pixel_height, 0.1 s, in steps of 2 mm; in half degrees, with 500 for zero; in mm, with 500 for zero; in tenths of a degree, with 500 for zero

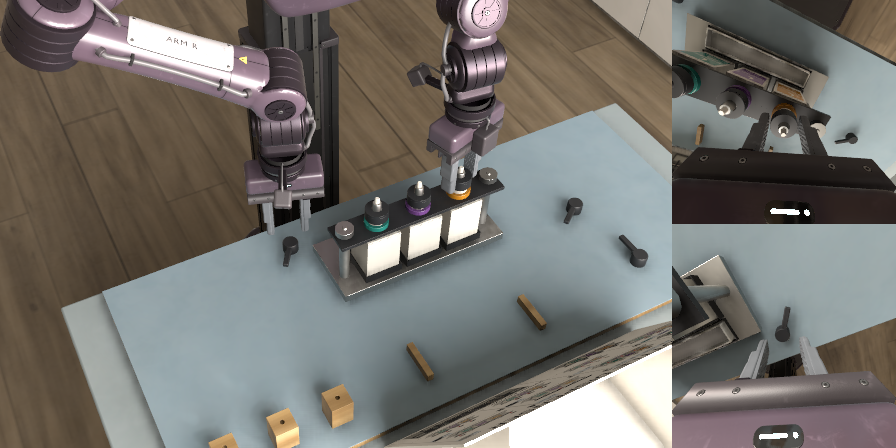R -80 1007 905, 0 100 0, -99 0 -14, 41. L 177 931 930, 0 100 0, 72 0 69, 39. Base. Camera 1933, 0 74 67, 100 1 0

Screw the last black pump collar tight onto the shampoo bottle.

R287222463 L458176500500500500506 B500500500
